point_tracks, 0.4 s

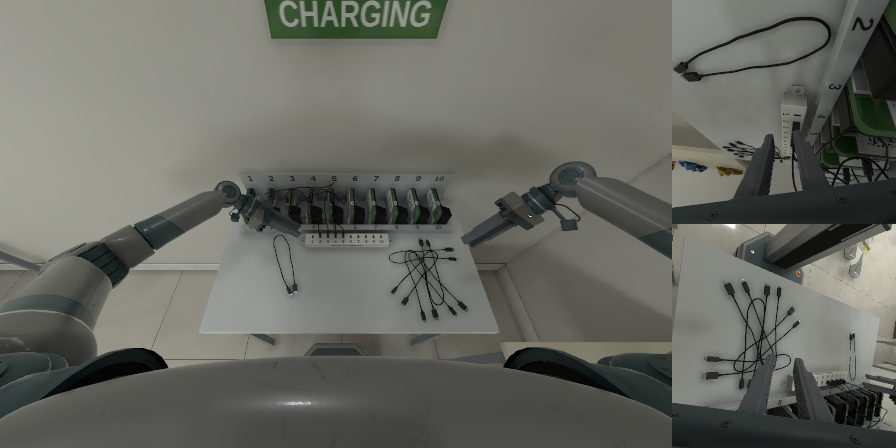R 398 50 669, -55 58 60, -83 -31 -46, 28. L -144 22 821, 74 43 52, -10 -69 72, 28. Base. Head 0 56. Camera 804, 0 -56 -83
0: (510.5, 215.6, 0.597)
1: (473.7, 242.1, 0.680)
2: (464.7, 237.7, 0.658)
10: (265.9, 214.2, 0.759)
11: (295.7, 224.6, 0.838)
12: (295.3, 233.9, 0.804)
base: (0.000, 0.000, 0.000)
head: (-0.002, 0.977)

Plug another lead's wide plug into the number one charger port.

0: (510.5, 215.7, 0.597)
1: (473.7, 242.2, 0.680)
2: (464.8, 237.7, 0.658)
10: (265.7, 217.9, 0.735)
11: (290.6, 237.4, 0.813)
12: (293.3, 242.4, 0.770)
